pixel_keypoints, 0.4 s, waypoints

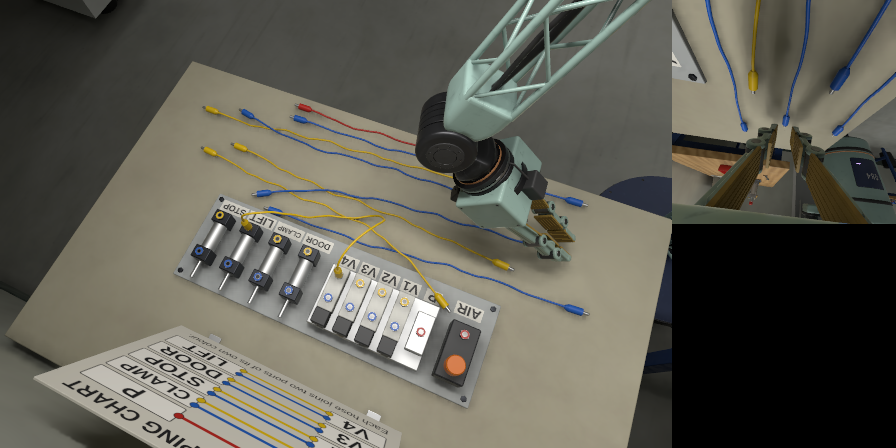R 399 35 805, 71 48 51, 36 -88 32, 27. Camera 839, -8 -37 -92

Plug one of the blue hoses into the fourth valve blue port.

R683485526713547526717518523
